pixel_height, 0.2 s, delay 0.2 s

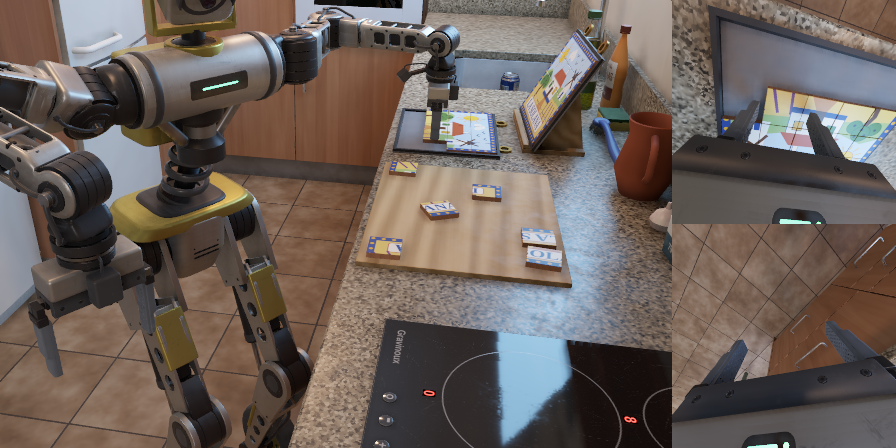R -275 512 655, 0 100 0, 72 0 69, 110. L 244 549 1531, 1 100 9, 17 -9 98, 67. Base. Camera 584, 1 47 88, 100 -1 0

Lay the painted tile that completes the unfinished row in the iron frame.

R102341072 L428125058497501500500
